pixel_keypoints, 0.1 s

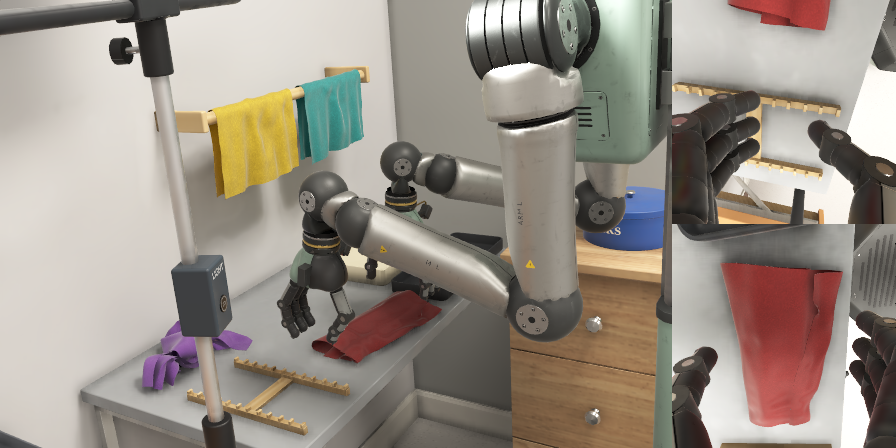R 124 106 1430, 2 94 34, 81 18 -56, 114, tips 0 -67 146, 23 65 147, 0 65 147, -23 65 147. L -31 171 1215, -5 92 39, 84 25 -48, 39, tips 0 29 145, 23 -28 146, 0 -28 146, -23 -28 147. Base. Camera 1393, -9 -95 -31

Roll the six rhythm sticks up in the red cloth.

R550503496523580497583603491t500501500i500499500m500499500r500499500 L484556500495663500466645500t500500500i500500500m500500500r500500500 B500500500
